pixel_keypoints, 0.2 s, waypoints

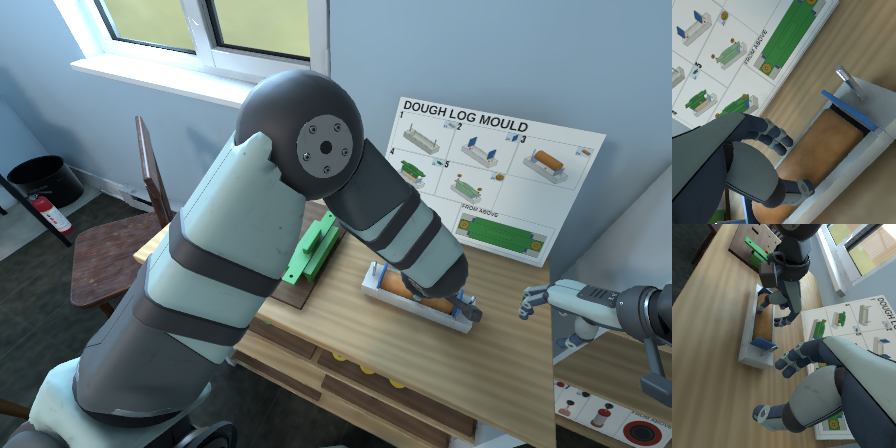R 320 157 458, 0 68 74, -56 -61 56, 44, tips 12 11 104, 20 67 105, 5 67 105, -9 34 56. L 172 126 606, -4 67 75, -43 66 -62, 40, tips 12 -12 104, 20 -65 105, 5 -65 106, -8 -36 47. Base. Head 24 47. Camera 1401, 0 -68 -73

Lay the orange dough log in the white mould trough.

R756590499t500500500i500500500m500500500r500501500 L606518449581600448592556465t500506500i500494501m500492500r500502505 B500500500
